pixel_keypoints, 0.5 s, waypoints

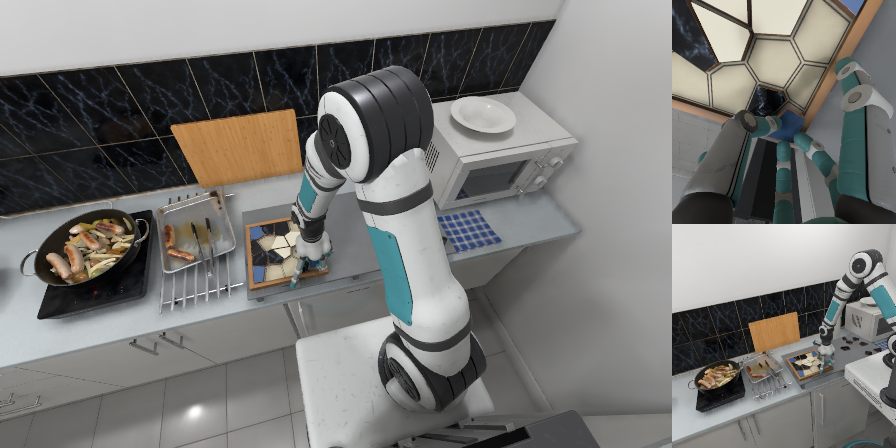R -67 118 887, 0 59 81, 95 26 -19, 23, tips 0 -18 146, 89 -29 145, 13 17 147, -12 15 147, -100 -32 140. Base. Camera 898, 0 -59 -81

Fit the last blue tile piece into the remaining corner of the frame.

R476526511474553508483557511t500508497i500500500m495494497r504495497l499500500 B500500500
